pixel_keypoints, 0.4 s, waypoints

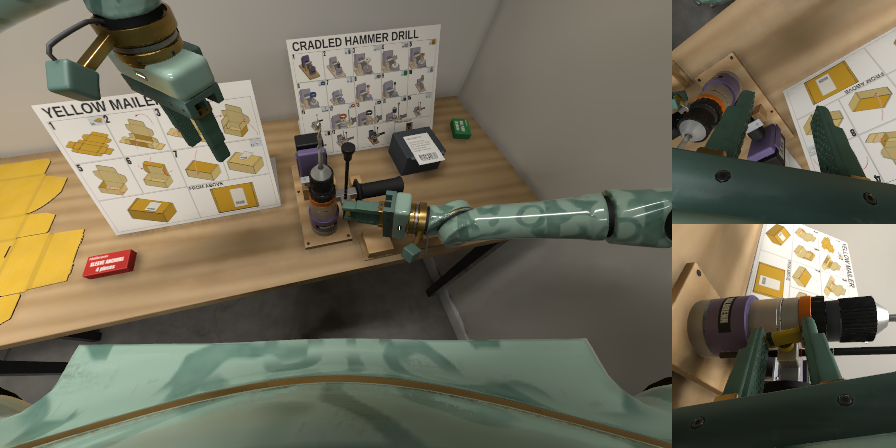R 29 -28 515, -96 -13 25, -16 -46 -87, 30. L -190 -117 355, 0 52 86, -85 -46 28, 50. Base. Camera 554, 0 -51 -86

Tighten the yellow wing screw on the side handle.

R569497535513491511514467492 L318242501355366500388393500 B500500499
